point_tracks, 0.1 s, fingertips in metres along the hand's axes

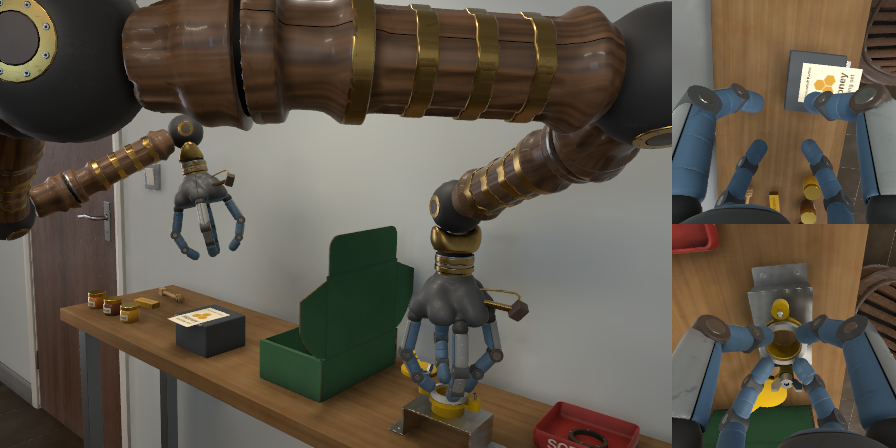R 179 252 861, -2 99 14, -100 -2 -1, 39, tips 0 -29 176, 32 0 177, -1 29 177, -30 -1 177. L -290 58 1281, 23 97 3, 15 0 -99, 69, tips 0 44 179, 44 0 178, 0 -44 178, -44 0 179. Base. Camera 1317, 3 -99 -15
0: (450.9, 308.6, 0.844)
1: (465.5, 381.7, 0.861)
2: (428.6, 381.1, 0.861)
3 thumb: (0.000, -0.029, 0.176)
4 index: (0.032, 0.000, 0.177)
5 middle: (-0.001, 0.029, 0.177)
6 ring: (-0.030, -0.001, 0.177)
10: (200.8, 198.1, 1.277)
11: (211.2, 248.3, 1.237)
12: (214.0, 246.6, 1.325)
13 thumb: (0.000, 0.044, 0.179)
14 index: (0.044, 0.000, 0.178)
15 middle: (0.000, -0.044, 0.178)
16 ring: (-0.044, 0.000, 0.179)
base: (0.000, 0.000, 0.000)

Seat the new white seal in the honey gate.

0: (451.4, 310.6, 0.843)
1: (460.8, 383.6, 0.861)
2: (433.3, 383.1, 0.860)
3 thumb: (0.000, -0.032, 0.177)
4 index: (0.030, 0.000, 0.176)
5 middle: (0.000, 0.030, 0.176)
6 ring: (-0.030, 0.000, 0.176)
10: (201.1, 197.9, 1.278)
11: (211.5, 248.1, 1.237)
12: (214.3, 246.4, 1.326)
16 ring: (-0.045, 0.000, 0.178)
base: (0.000, 0.000, -0.001)
